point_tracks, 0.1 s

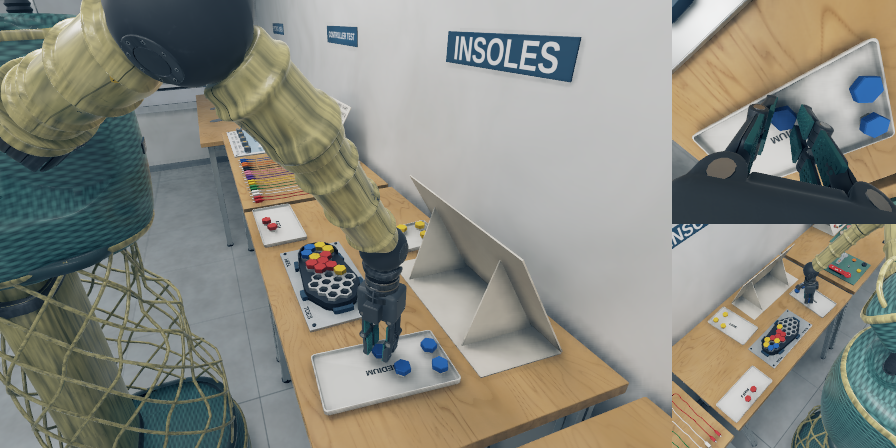R 91 245 809, 3 89 46, 85 22 -48, 29. Base. Camera 641, -4 -88 -47
0: (380.6, 295.7, 0.753)
1: (368.7, 338.3, 0.820)
2: (390.3, 347.0, 0.797)
base: (0.000, 0.000, 0.000)

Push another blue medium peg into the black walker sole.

0: (380.4, 294.5, 0.752)
1: (370.9, 338.3, 0.816)
2: (387.7, 345.0, 0.798)
